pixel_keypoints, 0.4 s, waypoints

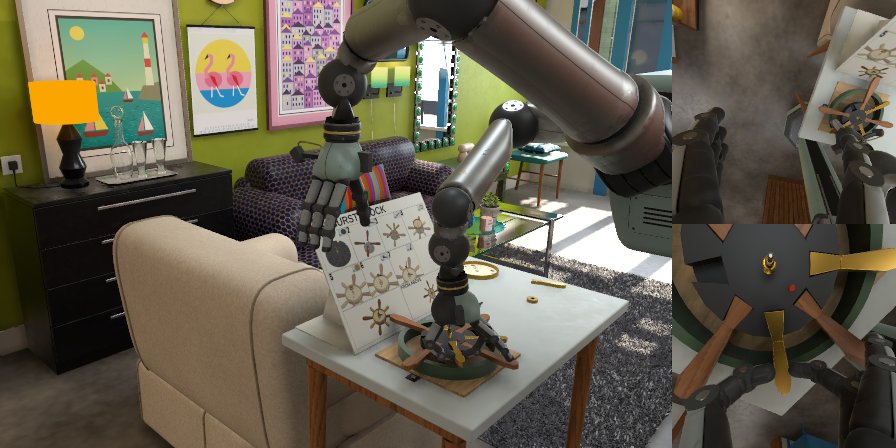R 246 267 1166, 15 95 26, 99 -14 -4, 12, tips 0 -18 128, 23 91 138, 0 12 131, -23 91 138. L 9 7 977, -1 96 29, 56 -23 79, 126, tips 0 76 145, 23 -74 147, 0 -74 147, -23 -74 147. Base. Camera 640, 1 -96 -29

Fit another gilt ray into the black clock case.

R616620505617704502627702503t500502499i500500500m500497499r500500500 L505398500 B500501500
